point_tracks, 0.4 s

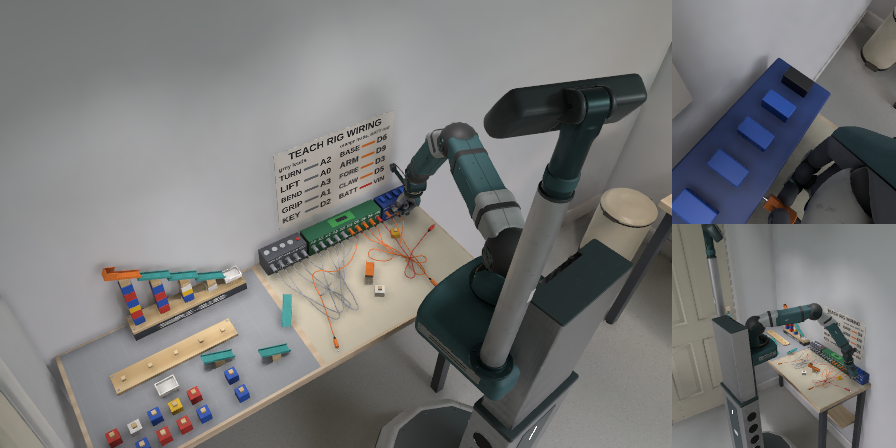R 204 -31 2013, -57 66 48, 67 4 74, 0, tips 18 36 106, 19 56 108, 7 45 63. Base. Camera 1449, 1 -70 -71
0: (417.2, 189.9, 1.955)
1: (392.9, 213.9, 2.006)
2: (396.4, 214.2, 2.020)
3: (0.018, 0.036, 0.106)
4: (0.019, 0.056, 0.108)
5: (0.007, 0.045, 0.063)
base: (0.000, 0.000, 0.000)

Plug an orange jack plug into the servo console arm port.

0: (415.1, 187.9, 1.962)
1: (391.0, 211.9, 2.013)
2: (394.4, 212.2, 2.027)
3: (0.021, 0.050, 0.098)
4: (0.022, 0.041, 0.097)
5: (0.006, 0.045, 0.063)
